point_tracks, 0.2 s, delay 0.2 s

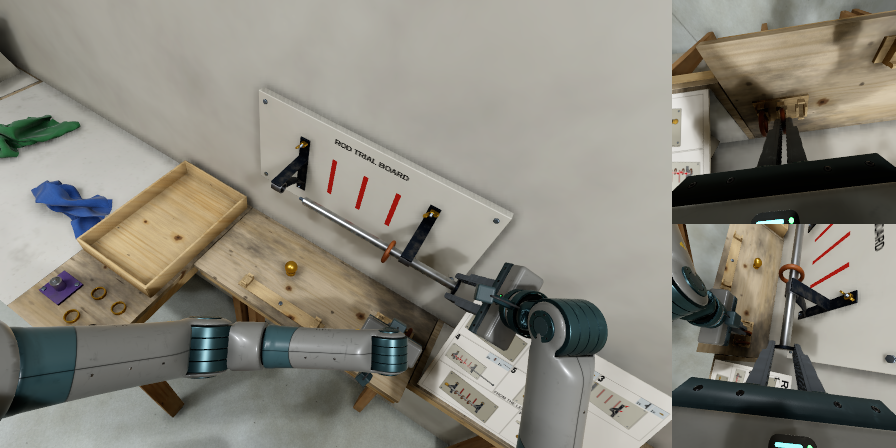R 240 127 746, -23 -3 97, 52 -85 10, 33. L 141 267 952, 17 12 98, -85 -48 21, 8. Base. Camera 951, 14 -60 -79
0: (496.4, 301.4, 0.629)
1: (450.5, 299.3, 0.743)
2: (463.6, 276.0, 0.748)
10: (389.6, 337.6, 0.835)
11: (386.3, 326.3, 0.955)
12: (396.1, 332.4, 0.949)
base: (0.000, 0.000, 0.000)

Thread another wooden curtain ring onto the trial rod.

0: (496.1, 301.3, 0.629)
1: (451.6, 297.2, 0.744)
2: (462.2, 278.2, 0.748)
10: (390.3, 333.2, 0.815)
11: (388.5, 322.8, 0.934)
12: (395.7, 327.2, 0.930)
